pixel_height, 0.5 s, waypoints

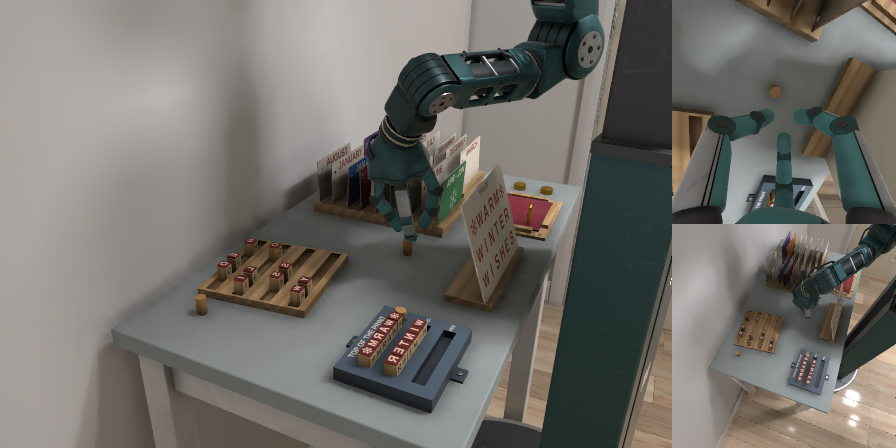R 113 402 848, 21 97 8, 79 -12 -60, 28, tips 0 -23 153, 19 11 152, -19 11 153. Base. Camera 472, -1 43 90, 100 1 0

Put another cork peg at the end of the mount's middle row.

R408224054499512506501t500500500i500500500m500500500 B500500500
